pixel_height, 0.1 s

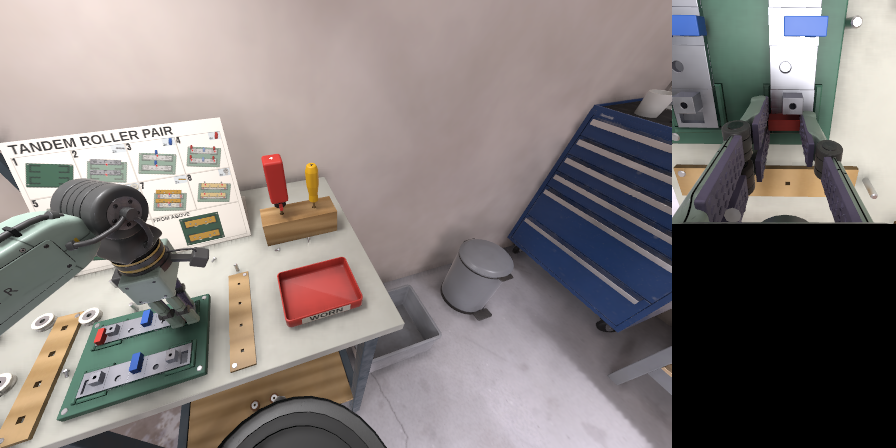R -289 443 243, 1 100 0, -31 1 95, 25. Base. Head -18 43. Camera 486, 0 68 74, 100 0 0

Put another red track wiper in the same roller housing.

R183309041500500500491
